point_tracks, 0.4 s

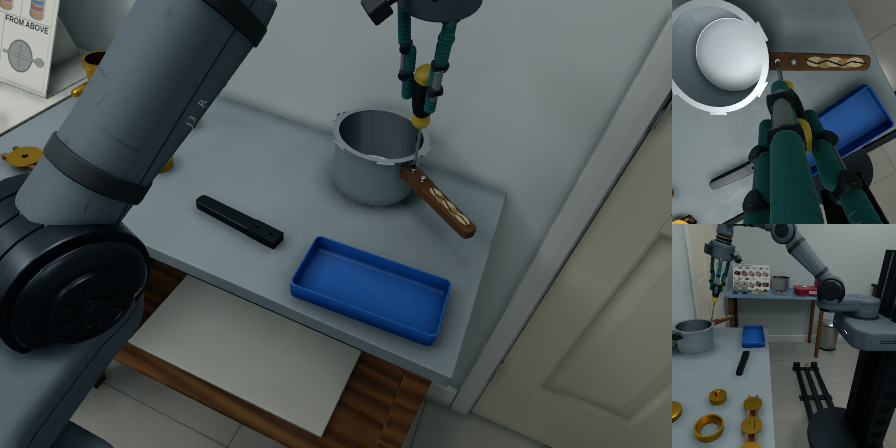R 122 -183 689, 3 56 83, 96 20 -18, 31. Base. Camera 592, 10 -71 -69
0: (435.2, 11.4, 0.590)
1: (405.3, 87.8, 0.694)
2: (442.1, 93.6, 0.685)
base: (0.000, 0.000, 0.000)

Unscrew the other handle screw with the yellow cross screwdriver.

0: (434.3, 12.2, 0.593)
1: (418.0, 94.8, 0.688)
2: (428.5, 88.6, 0.695)
